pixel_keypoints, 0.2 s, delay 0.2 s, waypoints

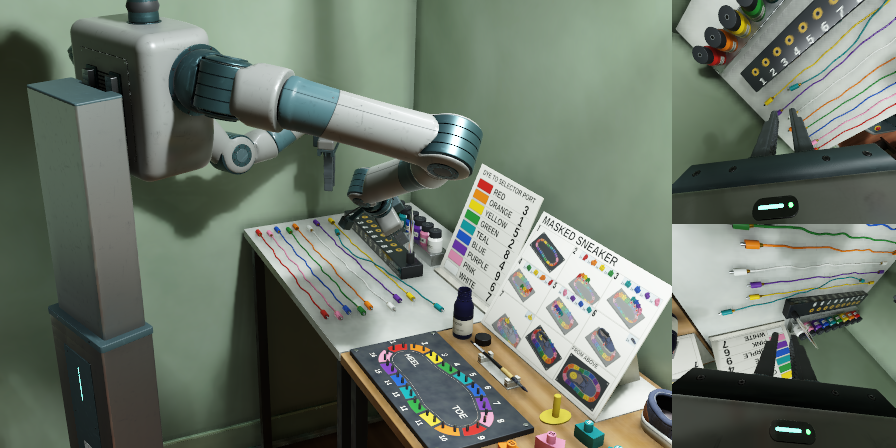R 156 26 2019, 35 41 84, -38 -76 52, 21. L -19 -116 2440, -1 87 49, -17 48 -86, 21. Base. Camera 1813, -1 -92 -39

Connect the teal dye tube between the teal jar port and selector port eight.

R548484500 L493384500491444500494435500 B563475553
